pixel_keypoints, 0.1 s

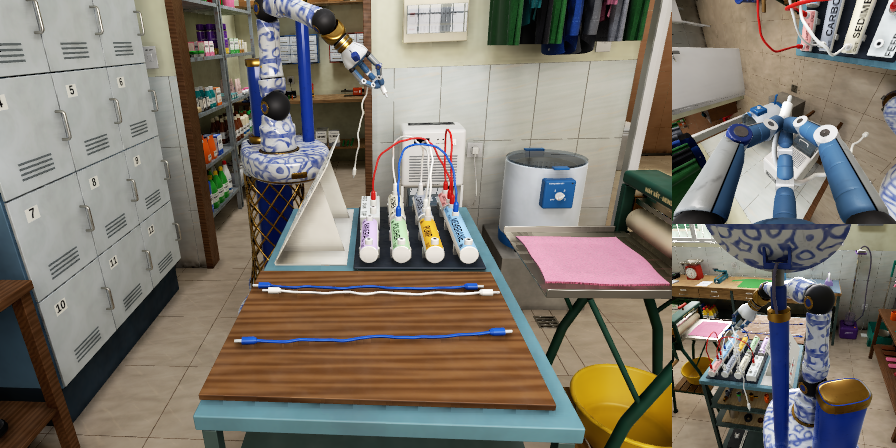R 136 -455 1478, 69 67 28, -63 37 68, 0, tips 0 -8 148, 5 3 146, -8 7 148. Base. Camera 1345, -4 -93 -37

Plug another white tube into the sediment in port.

R516246500542287502540290498t500508496i493496496m509492494 B500508488
